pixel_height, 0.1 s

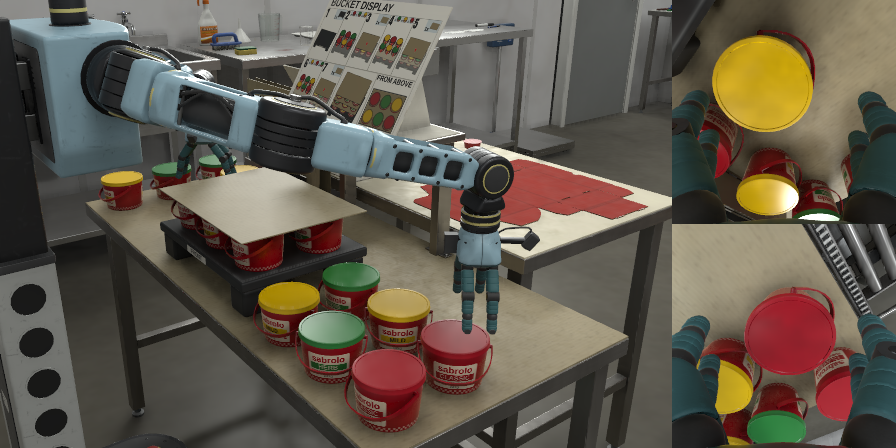R 217 539 1006, 0 100 0, -5 0 -100, 112, tips 19 -66 131, 19 66 131, -19 66 131, -19 -66 131. L -332 538 1714, 1 100 0, -99 1 16, 112, tips 19 66 131, 19 -66 131, -19 -66 131, -19 66 131. Base. Camera 675, 0 37 93, 100 1 0

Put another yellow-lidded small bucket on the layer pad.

R473304136t500500501i500500500m500500500r500500500 L211175138500500500500i500500500m500500499r500500499 B500500500
